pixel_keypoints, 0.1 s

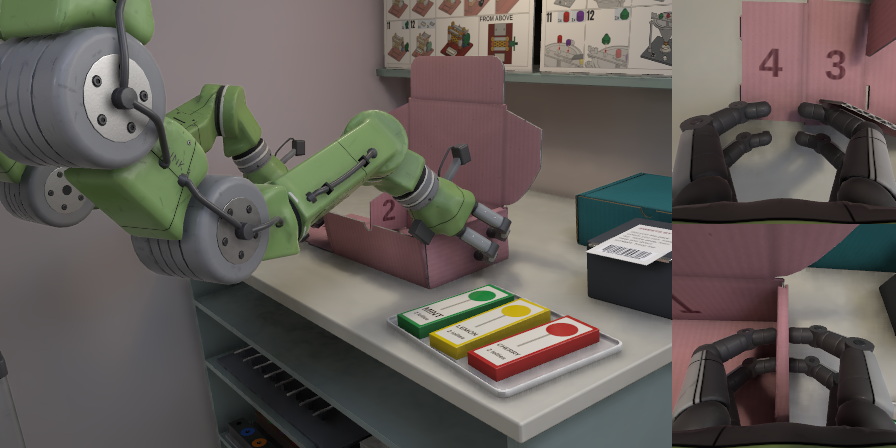R 212 34 1056, 68 50 54, 57 11 -82, 6, tips 18 -12 128, 18 9 127, -18 7 126, -18 -15 127. L -56 15 1276, 48 76 45, 55 14 -82, 26, tips 18 21 131, 18 -21 130, -18 -21 130, -18 21 131. Base. Camera 1273, -12 -95 -29

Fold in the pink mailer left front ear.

R594487504643548499654551503t500505497i500492497m500495498r500506497 L454418510493509505477503508t500500500i500500500m500500500r500500500 B500500500
